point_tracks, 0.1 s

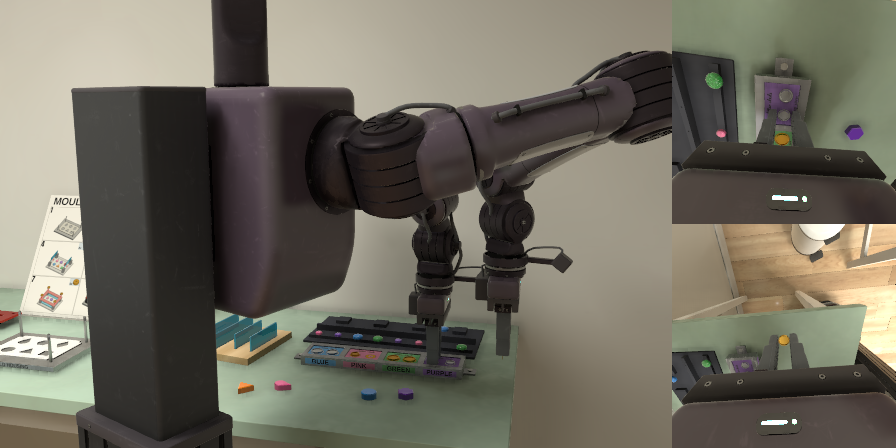R 271 196 1134, 2 98 18, -28 18 -94, 16. L 178 238 1278, 1 98 18, -27 17 -95, 21. Base. Camera 497, -1 -98 -18
0: (504.1, 272.3, 1.113)
1: (502.7, 340.5, 1.151)
2: (501.6, 348.1, 1.117)
10: (433.8, 290.0, 1.257)
11: (431.2, 357.6, 1.258)
12: (434.3, 349.8, 1.297)
base: (0.000, 0.000, 0.000)

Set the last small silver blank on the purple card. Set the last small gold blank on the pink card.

0: (504.1, 272.3, 1.113)
1: (502.7, 340.9, 1.149)
2: (501.7, 347.7, 1.119)
10: (433.4, 286.3, 1.255)
11: (431.1, 354.0, 1.257)
12: (434.2, 346.2, 1.295)
